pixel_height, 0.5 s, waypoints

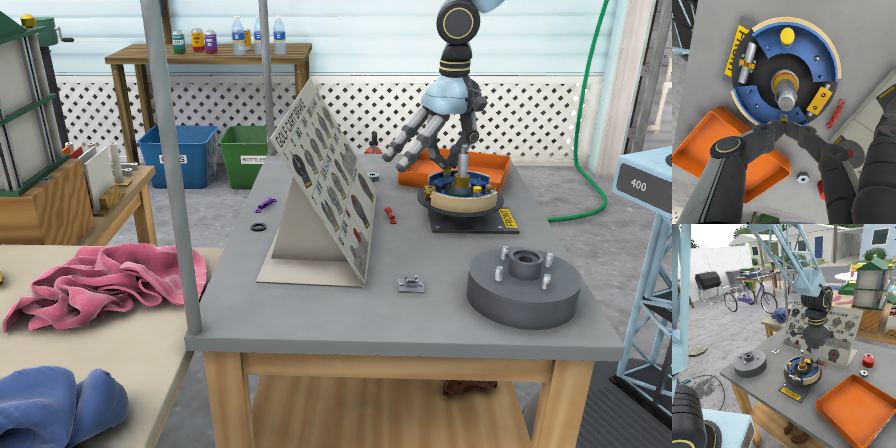R 231 434 1192, 0 100 0, -93 0 -36, 0, tips 0 -11 176, 30 123 159, 0 9 179, -30 125 157. Base. Camera 555, 0 44 90, 100 1 0

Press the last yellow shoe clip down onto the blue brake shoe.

R446167100t500534478i500486511m500450463r500486511 B500500500
